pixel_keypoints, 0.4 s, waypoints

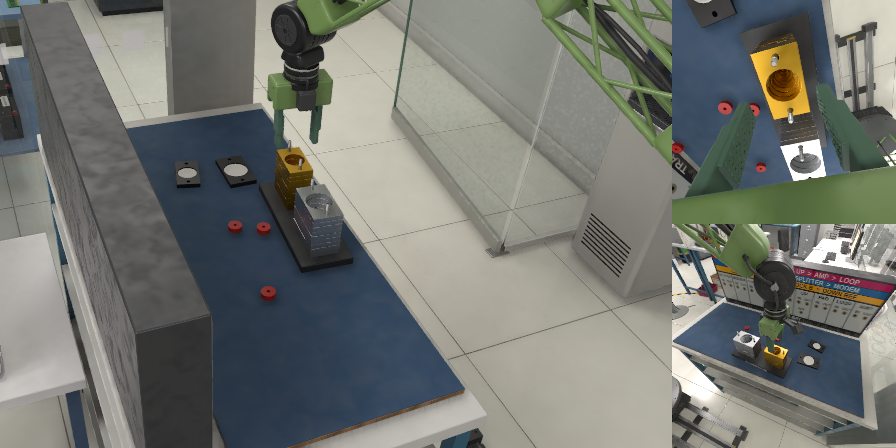R -77 -159 1507, -9 78 62, 93 -16 34, 60. Base. Camera 973, 9 -78 -62

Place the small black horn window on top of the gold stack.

R463291499440379499479371499 B500500500
